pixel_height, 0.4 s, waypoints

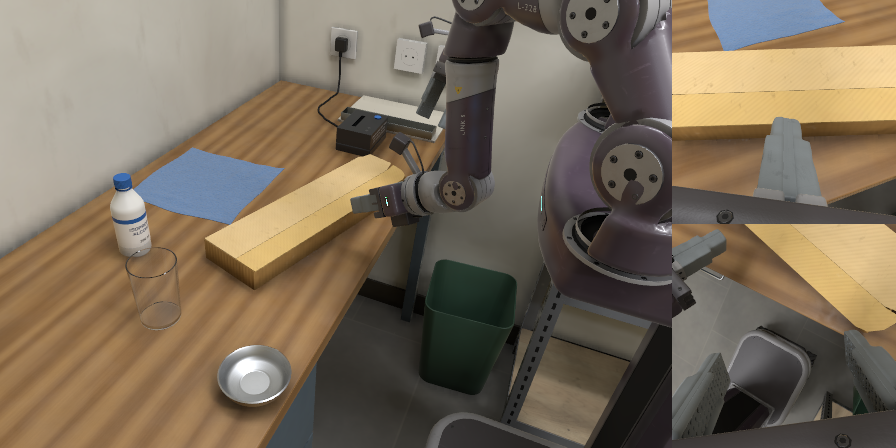R 210 396 943, -35 90 -26, -23 19 95, 94. L 71 510 802, -64 53 55, 72 18 67, 0. Camera 615, 3 57 82, 100 -6 0

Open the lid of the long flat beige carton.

R435116219500500500500 L362199103498499496501
